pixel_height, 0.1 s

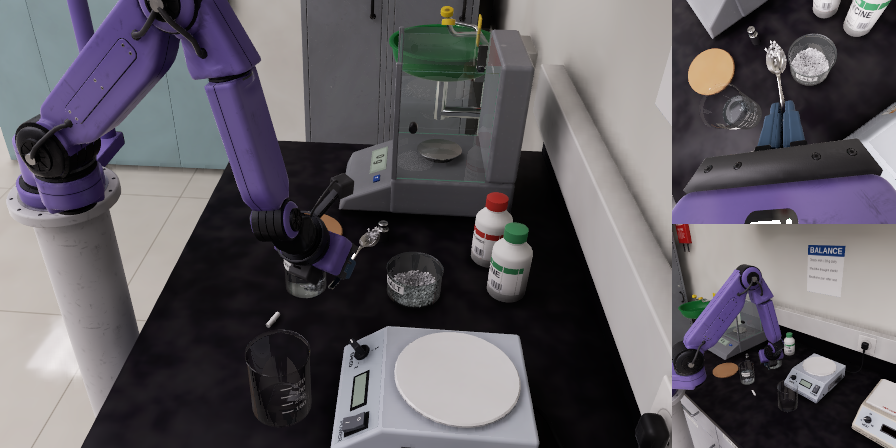R 5 581 757, 37 74 56, 83 0 -55, 7. Camera 686, 0 56 83, 100 1 0

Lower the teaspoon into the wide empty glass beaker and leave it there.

R314258118494499504493
